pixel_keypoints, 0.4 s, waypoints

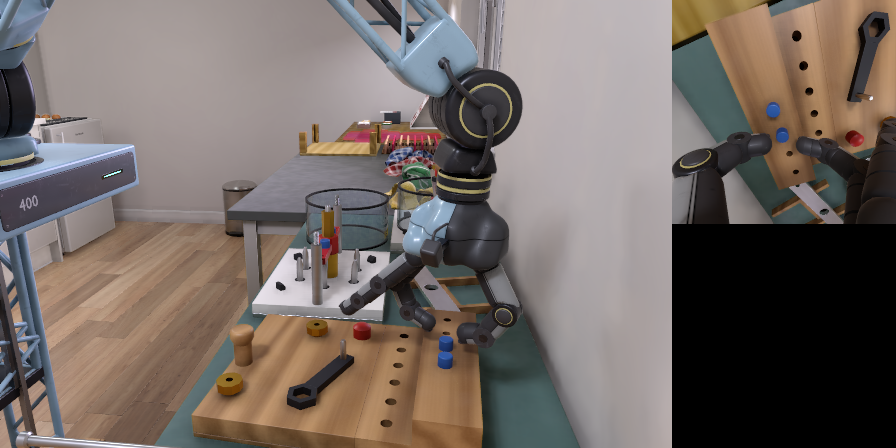R 136 135 662, -4 94 33, -84 -21 50, 28, tips 0 -27 158, 30 123 158, 0 25 160, -30 122 159. Camera 406, -1 -96 -29

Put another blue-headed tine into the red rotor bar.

R616548509619686514594673503t500505500i500502499m500491500r500502498
